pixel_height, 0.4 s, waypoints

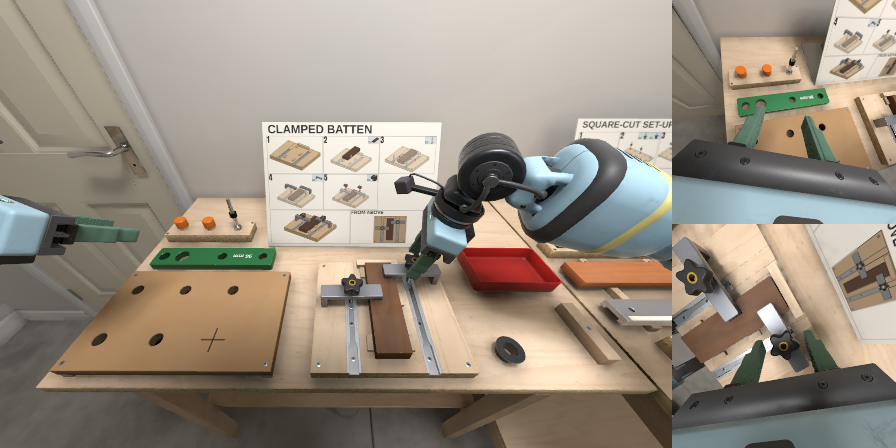R 152 332 286, -21 97 8, 31 -1 95, 54. L -346 233 262, 26 70 66, 93 0 -37, 52. Base. Head 0 40. Camera 420, 0 64 77, 100 0 0

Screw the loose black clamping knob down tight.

R413259087494486478500 L114229187 B500500500 E500500
